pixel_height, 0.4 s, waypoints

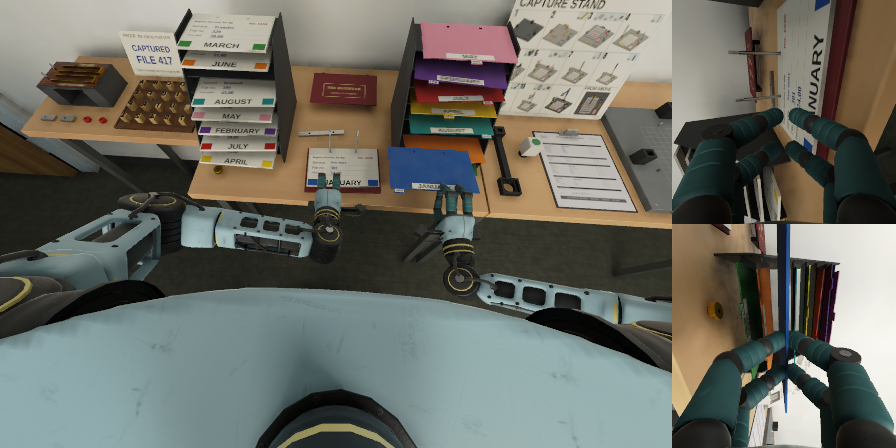R 274 500 301, 7 2 100, 1 -100 1, 0, tips 19 -4 130, 19 8 131, -19 8 131, -19 -4 129. L -17 554 363, 3 37 93, -1 93 -37, 4, tips 19 12 129, 19 -8 128, -19 -9 129, -19 9 128. Base. Head 4 67. Camera 615, 0 92 39, 100 0 0

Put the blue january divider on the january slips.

R384188127502497499501t500514493i500475485m500473483r500522487 L272158096485500501513t500505502i500491503m500492502r500507503 B500500500
